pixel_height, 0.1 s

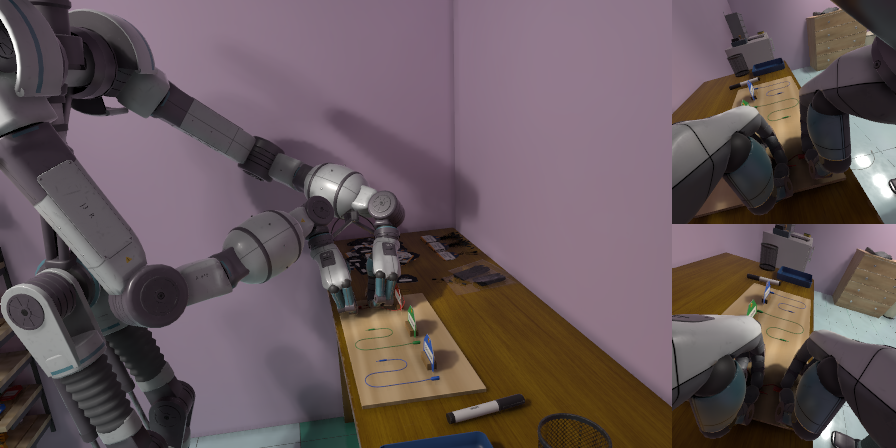R -2 527 1034, 28 96 10, 0 10 -99, 0, tips 24 47 133, 28 66 135, 9 55 81. L 47 528 1048, -30 95 -8, -23 1 97, 0, tips 24 -48 133, 28 -65 136, 8 -55 93. Base. Camera 535, -2 28 96, 100 8 0

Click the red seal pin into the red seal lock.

R352309007t500503498i500498499m500500500 L372306004500500500500t501489494i502512493m500501497 B500500500
